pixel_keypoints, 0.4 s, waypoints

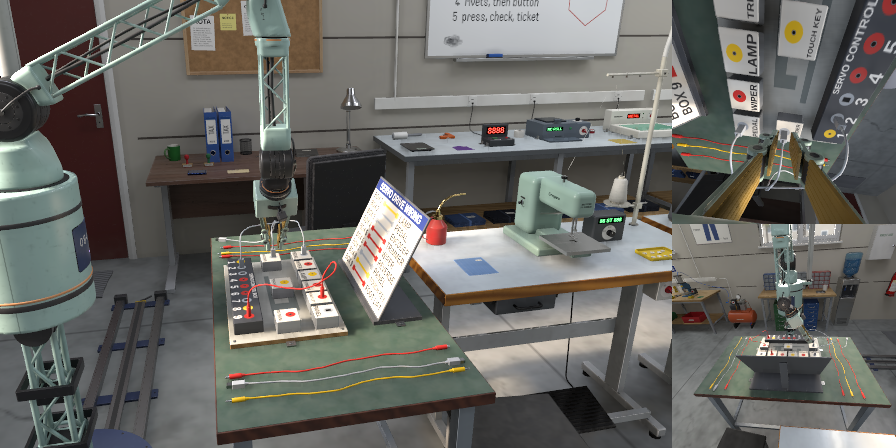R -194 57 1751, -10 65 75, -98 8 -20, 23. Base. Camera 1556, 0 -94 -34

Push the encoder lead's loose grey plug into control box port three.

R432455477443500472427500476
